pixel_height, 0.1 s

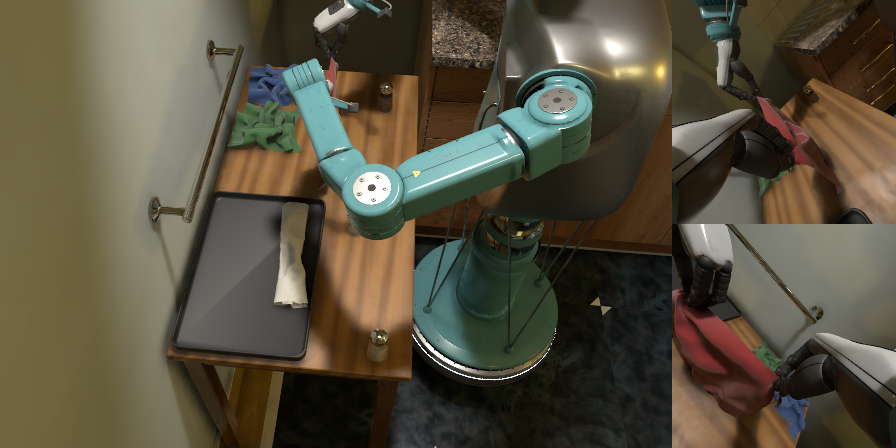R -10 865 1115, 1 100 0, -100 1 -8, 0, tips 16 45 124, 23 51 126, 3 43 124. L -29 890 922, 0 100 0, -9 0 -100, 0, tips 15 -45 123, 22 -57 126, 4 -55 125. Base. Camera 1107, 0 81 59, 100 0 0

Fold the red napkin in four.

R336059229500500498500t502524488i495480491m502496497 L327128202499500500500t504480490i498518492m500508496
